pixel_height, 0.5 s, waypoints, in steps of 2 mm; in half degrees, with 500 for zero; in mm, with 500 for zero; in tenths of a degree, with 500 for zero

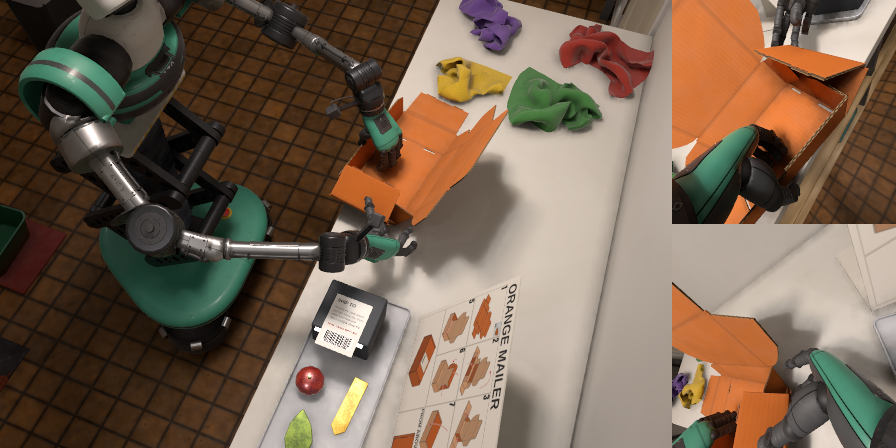R 115 1187 769, 16 33 93, 76 56 -33, 96, tips 16 -12 123, 21 102 125, 4 132 119, -12 53 121, -18 34 83. L 87 1248 984, -17 97 17, -66 -24 71, 44, tips 15 -19 125, 21 -81 125, 4 -76 125, -12 -71 121, -27 -73 109. Base. Camera 2073, 0 84 54, 100 0 0

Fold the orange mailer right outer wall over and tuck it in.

R396208442506490501500t500500501i500503498m500500500r499506503l500500500 L368158404506500505496t500499500i501505501m500501500r500500500l500500500 B500500500
